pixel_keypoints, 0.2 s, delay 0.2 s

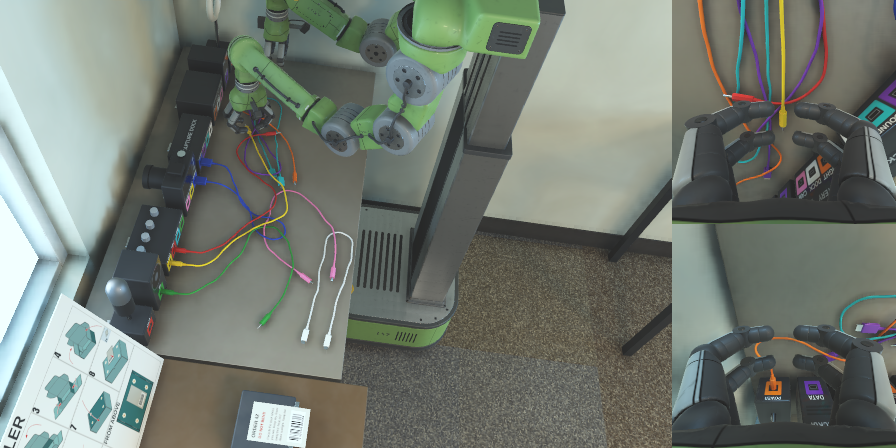R -171 -478 1839, -8 56 82, -11 82 -57, 18, tips 19 -17 131, 18 17 130, -18 17 131, -18 -18 130. L -233 -264 1720, -8 56 83, -93 26 -26, 19, tips 18 17 131, 18 -17 130, -18 -17 131, -18 18 131. Base. Camera 1337, 8 -56 -82

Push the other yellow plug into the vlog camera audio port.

R441201500441246499439257501t500499500i500500500m500500500r500499500 L410299503404354499421349500t500500500i500499500m500499500r500500500 B500500500
